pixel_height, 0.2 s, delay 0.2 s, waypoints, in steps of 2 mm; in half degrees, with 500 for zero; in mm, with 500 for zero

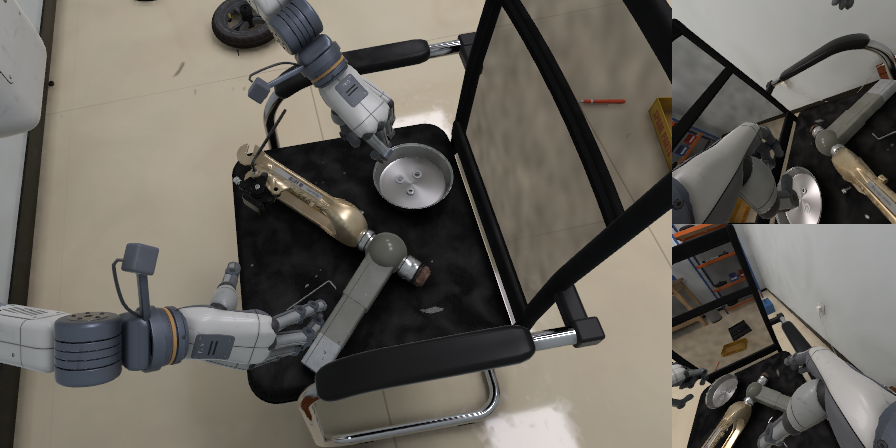R -116 604 250, 26 63 73, 89 13 -44, 96, tips 15 -12 123, 21 106 124, 4 106 125, -13 107 122, -28 104 102. L 4 688 517, 17 99 -2, -70 13 70, 15, tips 17 -26 106, 18 -68 107, 6 -44 74, -10 -40 67, -21 -39 60. Camera 1312, -6 87 49, 100 7 0

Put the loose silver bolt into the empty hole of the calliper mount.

L366154308500500500501t500499500i499500500m500500499r501500500l500500500
